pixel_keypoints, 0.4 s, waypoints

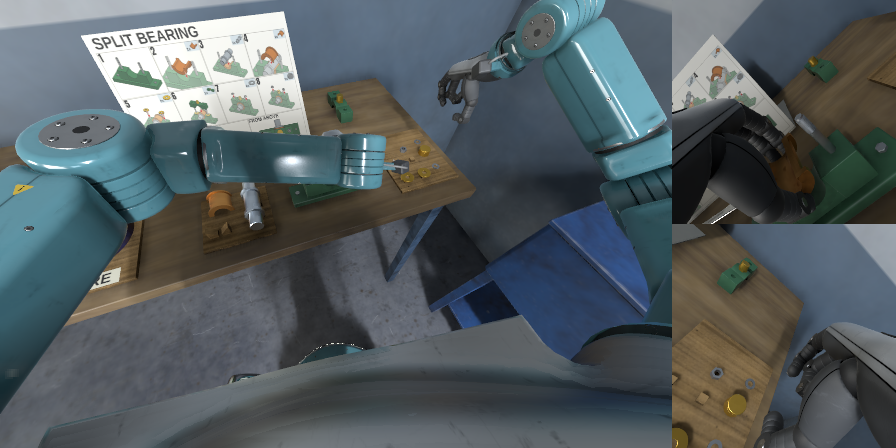R 260 -255 520, 0 53 85, -23 -82 52, 28, tips 16 17 107, 16 76 108, 6 44 74. L -6 -129 520, -9 29 95, 32 91 -24, 45, tips 16 -17 125, 21 -76 125, 4 -77 126. Base. Camera 448, 0 -53 -85

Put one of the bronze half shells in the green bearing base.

R637244499616345496605325502t500500500i500500500m500499500 L502370513500433514493406507t501481496i499512498m500506499 B500500500
